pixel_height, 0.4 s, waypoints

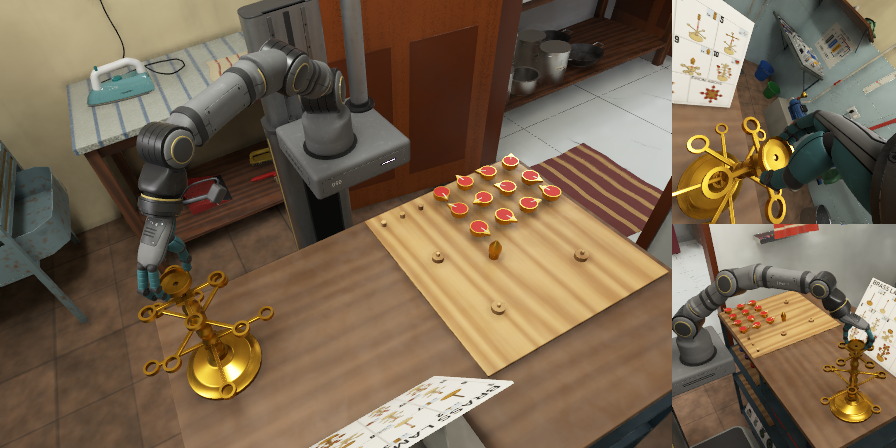R -328 545 439, 0 100 0, -43 0 -90, 47, tips 13 9 104, 18 69 105, 4 70 105. Base. Camera 830, -9 71 70, 99 12 0

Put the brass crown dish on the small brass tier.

R175282279500500500485t500514498i500492499m500494499 B500500500
